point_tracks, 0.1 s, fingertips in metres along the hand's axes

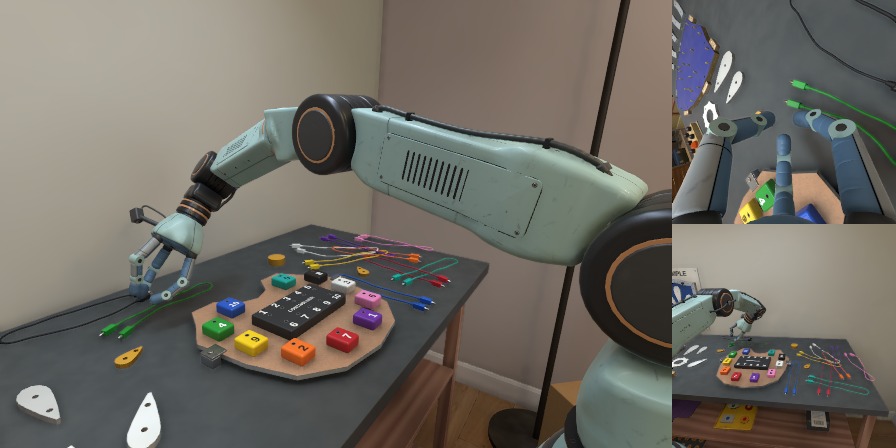R -337 120 689, -40 86 -32, 34 47 82, 25, tips 0 -20 146, 18 10 147, -18 10 146. Base. Camera 1143, 3 -96 -27
0: (180.5, 231.9, 0.728)
1: (135.2, 286.4, 0.670)
2: (153.8, 294.6, 0.707)
3 thumb: (0.000, -0.020, 0.146)
4 index: (0.018, 0.010, 0.147)
5 middle: (-0.018, 0.010, 0.146)
base: (0.000, 0.000, 0.000)

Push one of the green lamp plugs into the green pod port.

0: (175.5, 242.7, 0.726)
1: (127.1, 296.7, 0.670)
2: (147.6, 305.6, 0.705)
4 index: (0.018, 0.011, 0.147)
5 middle: (-0.018, 0.011, 0.147)
